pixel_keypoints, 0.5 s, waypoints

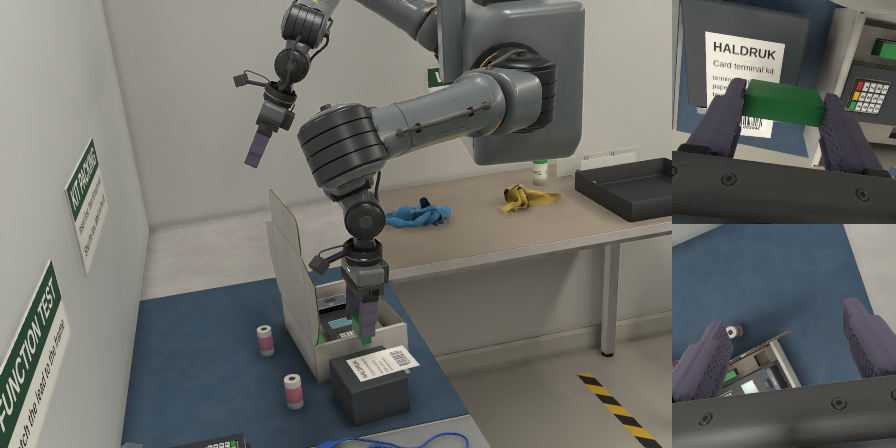R -174 -150 1541, -41 85 33, -1 -37 93, 91. L 45 177 1314, -1 93 37, -31 -36 88, 60. Base. Camera 797, -10 -93 -37

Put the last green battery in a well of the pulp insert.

R440318500416404500421383500 L525525639519594628532616638 B500500500
